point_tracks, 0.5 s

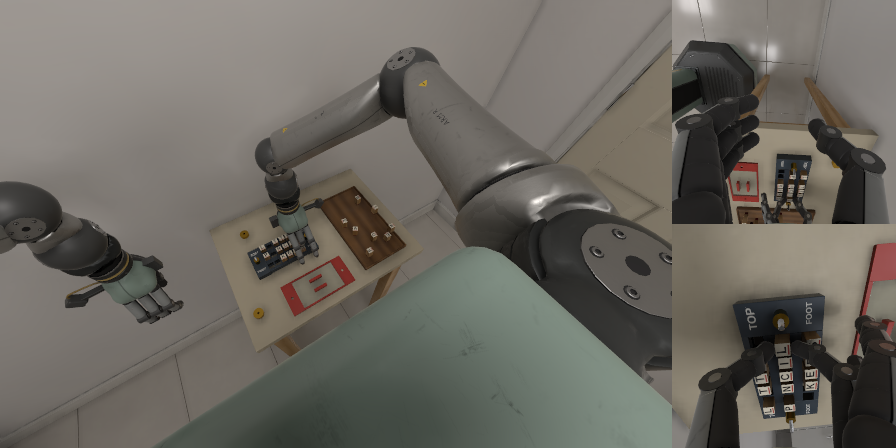R -119 42 761, 3 60 80, 52 68 -52, 16, tips 0 -19 145, 23 78 145, 0 15 146, -23 77 145. L -388 160 556, 0 56 83, -52 -71 48, 52, tips 0 35 145, 23 -34 147, 0 -34 147, -23 -34 147. Base. Head -31 56. Camera 1500, 0 -56 -83
0: (289.4, 212.2, 0.665)
1: (293.8, 232.7, 0.771)
2: (298.9, 240.9, 0.752)
3: (0.000, -0.019, 0.145)
4: (0.023, 0.078, 0.145)
5: (0.000, 0.015, 0.146)
6: (-0.023, 0.077, 0.145)
10: (125.3, 273.0, 0.457)
11: (159.8, 281.0, 0.574)
12: (165.6, 308.0, 0.539)
13: (0.000, 0.035, 0.145)
14: (0.023, -0.034, 0.147)
15: (0.000, -0.034, 0.147)
16: (-0.023, -0.034, 0.147)
base: (0.000, 0.000, 0.000)
head: (-0.548, 0.972)

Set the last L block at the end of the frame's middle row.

0: (289.5, 208.7, 0.652)
1: (293.6, 229.3, 0.759)
2: (299.6, 239.0, 0.738)
3: (0.000, -0.019, 0.144)
5: (0.000, 0.019, 0.146)
6: (-0.023, 0.078, 0.145)
10: (125.2, 273.0, 0.457)
11: (159.8, 281.1, 0.573)
12: (165.5, 308.0, 0.539)
14: (0.023, -0.034, 0.146)
15: (0.000, -0.034, 0.146)
16: (-0.023, -0.034, 0.146)
